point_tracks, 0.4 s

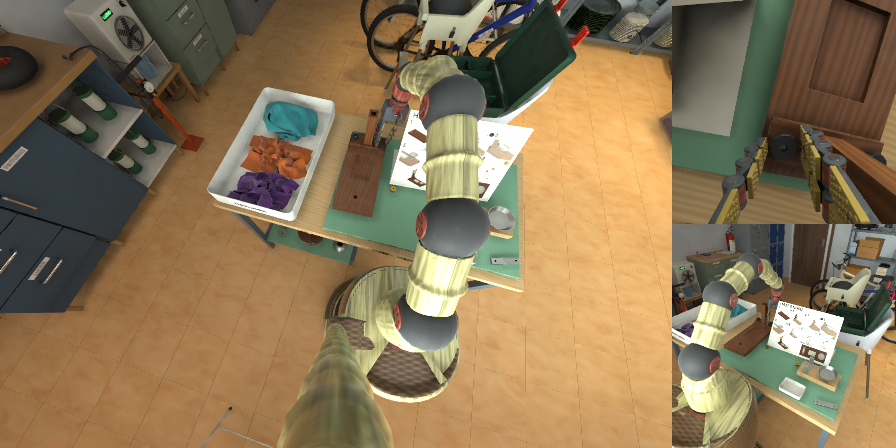R 206 -375 994, -13 41 90, -99 1 -15, 39. Base. Camera 1678, 0 -36 -93
0: (391.2, 115.8, 0.885)
1: (387.8, 138.8, 0.998)
2: (375.1, 138.2, 0.989)
base: (0.000, 0.000, 0.000)

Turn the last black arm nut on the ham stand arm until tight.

0: (391.4, 115.8, 0.885)
1: (386.4, 138.5, 0.997)
2: (376.6, 138.5, 0.989)
